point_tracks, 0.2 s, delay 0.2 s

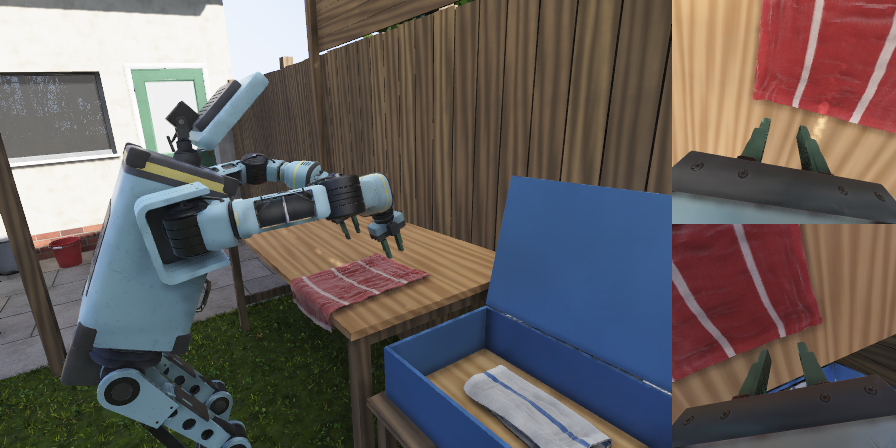R 192 88 1254, 33 85 40, 82 -47 33, 38. L 65 34 1472, 34 85 40, -81 48 -34, 38. Base. Camera 776, -6 -96 -28
0: (383.5, 218.5, 1.205)
1: (386.9, 254.4, 1.244)
2: (400.5, 245.6, 1.263)
10: (341.5, 204.7, 1.424)
11: (345.8, 235.6, 1.462)
12: (357.7, 228.4, 1.482)
base: (0.000, 0.000, 0.000)

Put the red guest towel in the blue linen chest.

0: (367.4, 220.4, 1.175)
1: (367.6, 258.3, 1.207)
2: (382.2, 251.0, 1.229)
10: (327.7, 205.7, 1.392)
11: (328.7, 238.3, 1.423)
12: (341.8, 232.4, 1.445)
